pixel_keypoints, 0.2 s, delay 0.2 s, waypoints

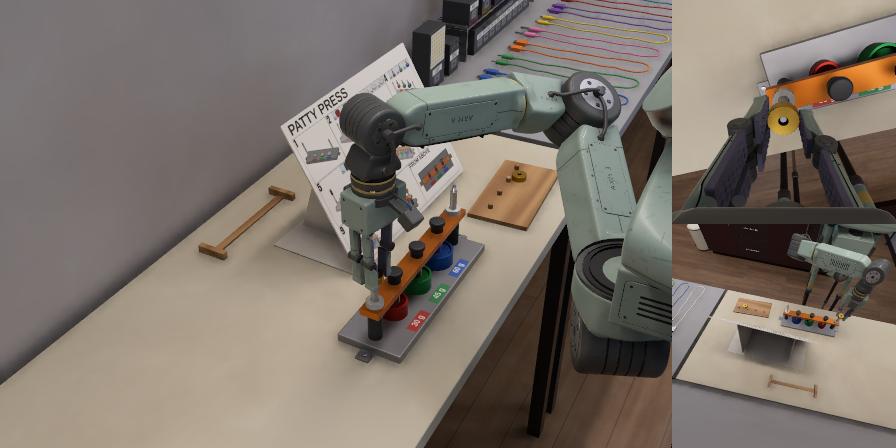R 59 69 1216, 4 82 57, 72 -41 55, 28. Base. Camera 1756, -4 -82 -56

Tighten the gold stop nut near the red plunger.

R536467501524565514552567488 B500500500
